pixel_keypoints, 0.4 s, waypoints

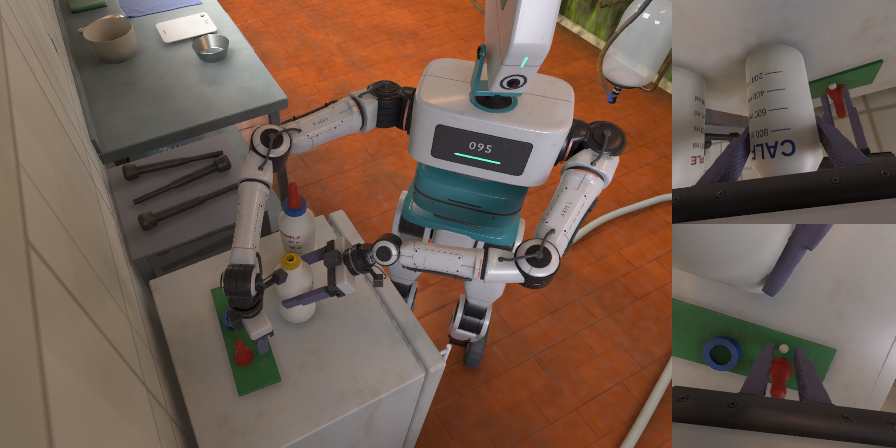R -179 273 1138, 2 63 77, 51 66 -55, 32. L -111 144 1162, -86 35 37, 3 77 -64, 91. Base. Camera 1942, -1 -64 -77

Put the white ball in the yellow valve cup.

R416642513419666512428692512 L496566500452616503453563498 B500500500
